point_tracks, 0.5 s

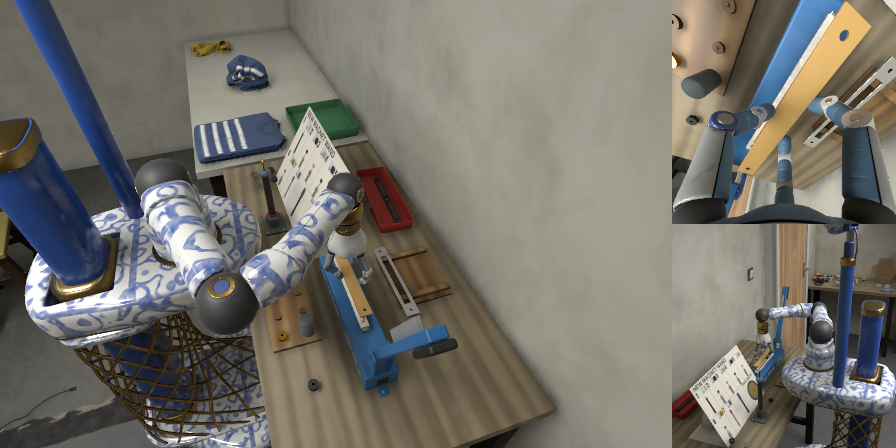R 31 118 971, 5 74 67, 95 -24 20, 48, tips 0 -20 147, 32 20 149, -32 20 148. Base. Camera 1642, -2 -72 -69
0: (346.1, 235.9, 0.891)
1: (334.2, 274.6, 0.965)
2: (360.5, 267.3, 0.978)
3: (0.000, -0.020, 0.147)
4: (0.032, 0.020, 0.149)
5: (-0.032, 0.020, 0.148)
base: (0.000, 0.000, 0.000)

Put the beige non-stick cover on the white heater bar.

0: (344.8, 238.6, 0.900)
1: (336.2, 276.9, 0.973)
2: (356.7, 271.3, 0.984)
3: (0.000, -0.016, 0.146)
4: (0.031, 0.017, 0.148)
5: (-0.031, 0.017, 0.147)
